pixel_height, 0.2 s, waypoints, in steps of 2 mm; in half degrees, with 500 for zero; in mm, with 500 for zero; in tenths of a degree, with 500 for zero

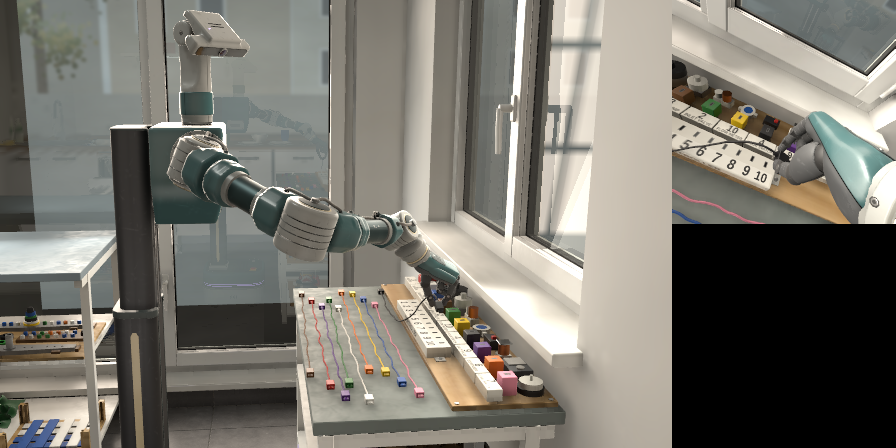R 239 490 1521, 2 97 26, 100 -5 8, 5, tips 14 32 124, 16 59 126, 6 45 63, -10 43 56, -22 42 51. Base. Camera 1434, 0 20 98, 100 -1 0

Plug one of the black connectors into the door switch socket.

R463297468532501502495t502518495i502483493m500500500r500500500l501499501 B500500500
